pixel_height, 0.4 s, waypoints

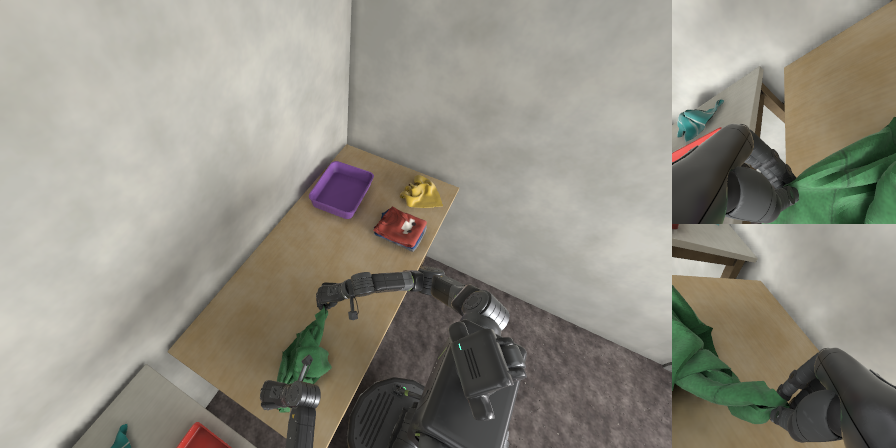R -40 1220 532, -12 99 2, -99 -12 11, 0, tips 16 43 124, 21 56 126, 3 44 124, -13 47 121, -28 49 109. L -196 1260 243, -5 100 2, 98 5 -21, 0, tips 15 -39 125, 20 -52 126, 6 -50 127, -12 -47 121, -28 -49 109. Base. Camera 1383, 0 80 60, 100 0 0

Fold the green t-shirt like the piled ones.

R325301172500497502500t504532482i498478490m502493496r500500500l500500500 L272388155501530503500t504466483i499518491m499511494r500500500l500499500 B500500500
